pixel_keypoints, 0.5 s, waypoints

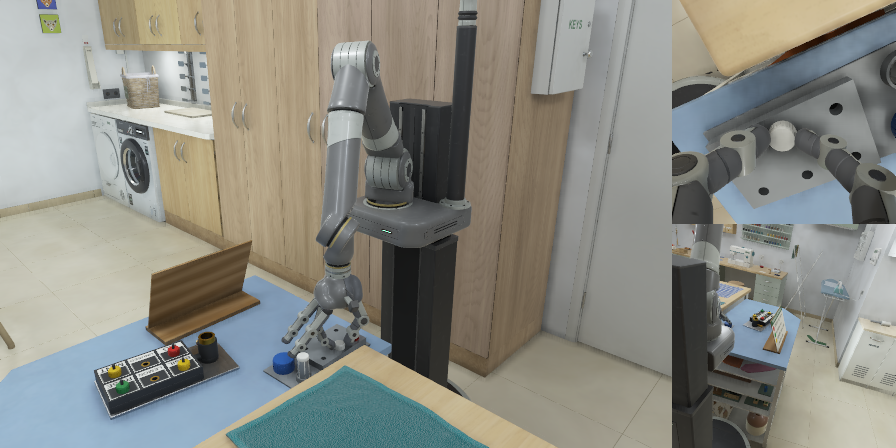R 7 278 1244, 1 94 35, -95 12 -29, 20, tips 0 -24 176, 30 121 161, 0 19 178, -30 121 160. Base. Camera 737, -1 -94 -34

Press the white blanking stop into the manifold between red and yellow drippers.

R489575481496642479486645483t500510497i500489509m500487495r500484511 B500500500
